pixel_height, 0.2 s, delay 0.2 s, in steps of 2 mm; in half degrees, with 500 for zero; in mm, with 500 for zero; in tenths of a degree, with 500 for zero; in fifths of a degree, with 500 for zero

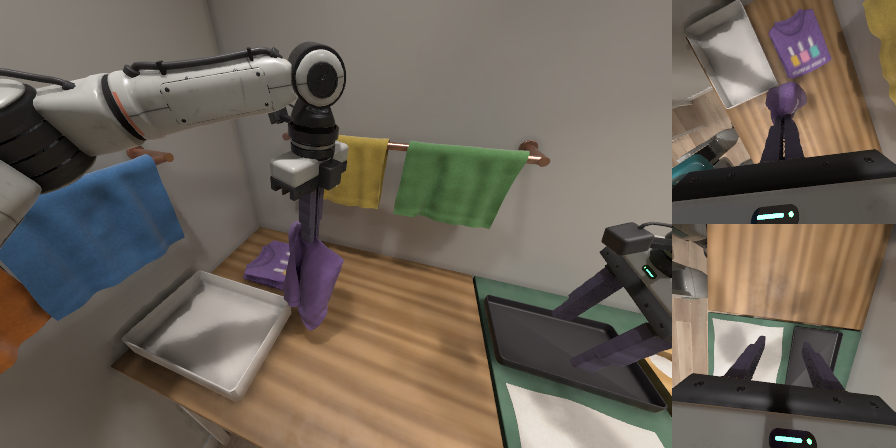R 371 344 188, -5 99 11, 34 -9 94, 69. L -50 266 347, -10 99 9, 58 -1 82, 4. Base. Head 10 35. Camera 1358, 0 57 82, 100 0 0

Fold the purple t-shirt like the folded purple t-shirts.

R574335507500500500500 L302226547507474499496 B500500500 E501500
